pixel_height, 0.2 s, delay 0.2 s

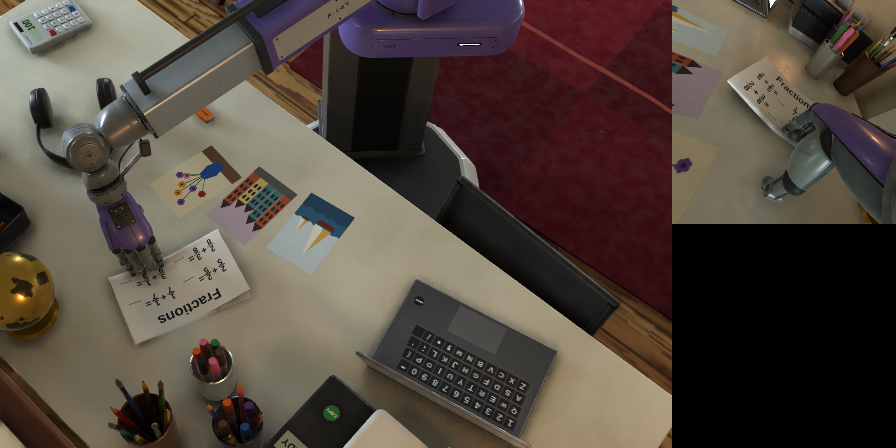R -298 1244 689, 2 99 15, 48 13 -87, 70, tips 15 5 122, 21 90 123, 4 89 122, -12 90 119, -28 91 104. Camera 1264, 3 86 51, 100 -3 0

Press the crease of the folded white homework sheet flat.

R148235042501500500501t500499501i500499500m500501501l500500500
